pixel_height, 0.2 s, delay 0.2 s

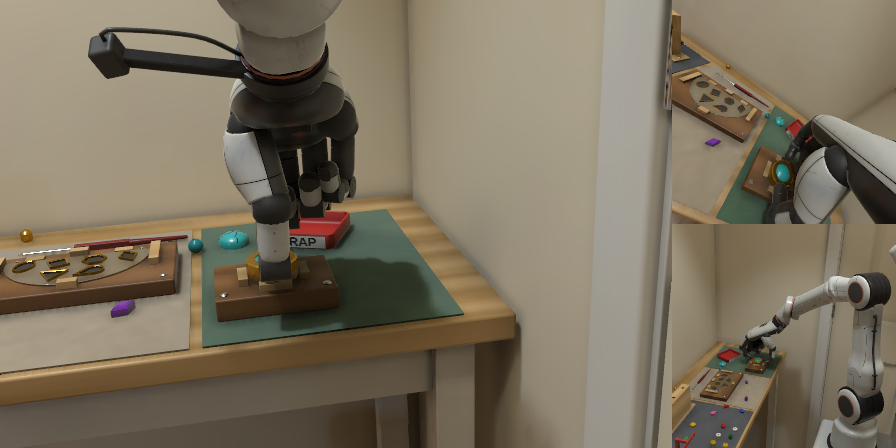R -69 258 650, 0 100 1, -7 -1 100, 25, tips 23 34 154, 24 99 156, 9 62 105, -14 57 94, -30 55 84. Camera 289, -2 33 95, 100 6 0

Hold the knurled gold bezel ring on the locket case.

R274263031500500500494t501504500i500494499m500500500r500500500l500500500
